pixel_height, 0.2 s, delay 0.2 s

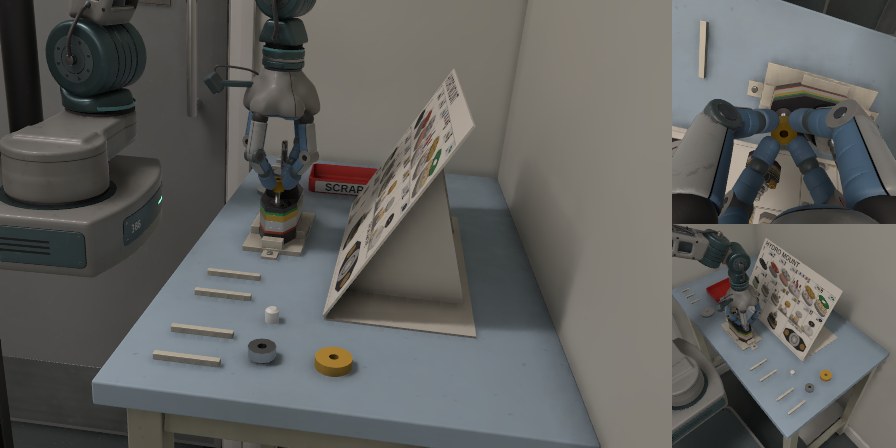R -62 316 973, 0 100 0, 59 0 81, 20, tips 0 -20 157, 20 0 157, 0 19 157, -19 0 157. Base. Camera 430, 3 37 93, 100 -7 0

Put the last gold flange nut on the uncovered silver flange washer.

R277184099500500500485t500509496i484500492m500484492r514500493 B500500500
